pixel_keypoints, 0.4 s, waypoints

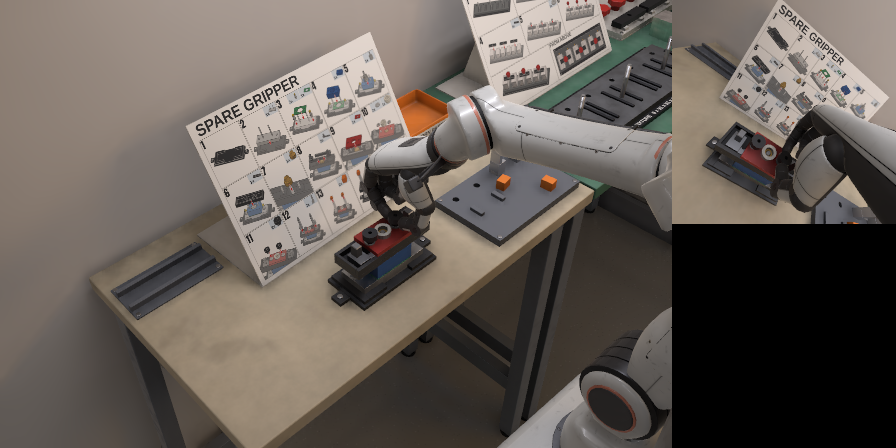R 100 -3 1267, 3 74 67, -66 -49 57, 9, tips 24 44 155, 25 85 156, 9 64 98, -14 60 88, -31 58 79. Base. Camera 942, -4 -74 -67

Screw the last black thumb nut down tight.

R560412500565503498551488501t494496500i506505500m500500500r500500500l501500499 B500500500
